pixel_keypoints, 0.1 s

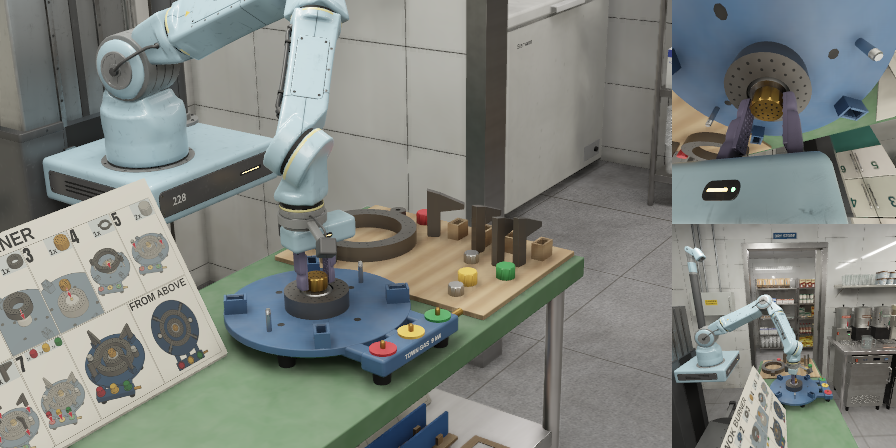R -43 81 1606, 4 93 36, -82 24 -51, 34. Base. Camera 746, -4 -93 -37

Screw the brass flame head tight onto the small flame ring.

R463464504475579496460581511 B500500500
